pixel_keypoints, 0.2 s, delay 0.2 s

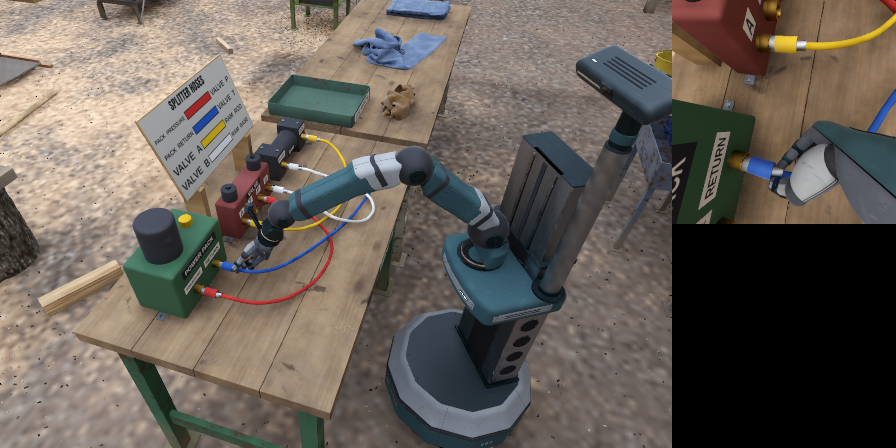R -281 127 1328, -77 64 0, 23 28 93, 3, tips 14 34 123, 16 61 125, 7 44 67. Base. Camera 1872, 0 -73 -68

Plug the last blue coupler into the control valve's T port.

R439512499404550494410554504t501489501i500509500m499500505 B500500500
